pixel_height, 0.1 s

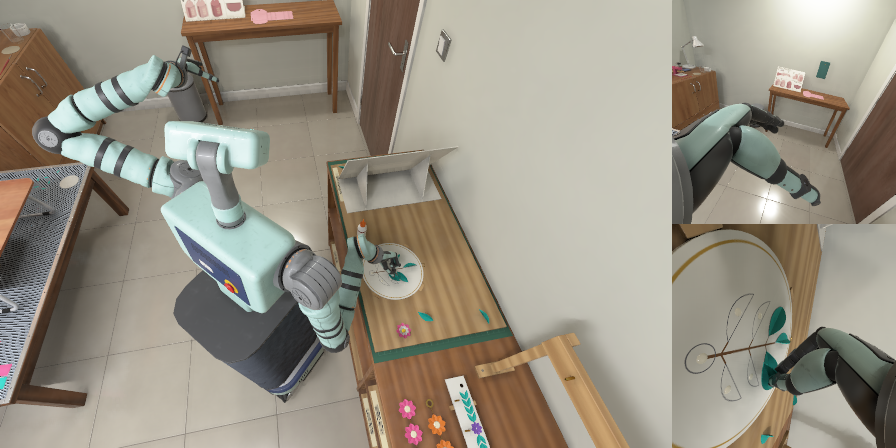R 225 1020 467, 41 74 -53, 76 5 65, 0, tips 13 32 105, 14 41 105, 6 37 56. L -379 526 890, 61 57 55, 67 0 -74, 81, tips 13 10 103, 18 -89 104, 3 -89 105. Base. Camera 1065, 1 83 55, 100 -1 0

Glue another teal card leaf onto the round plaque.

R393273036500502502500t501507498i501495499m500500500 B500500500
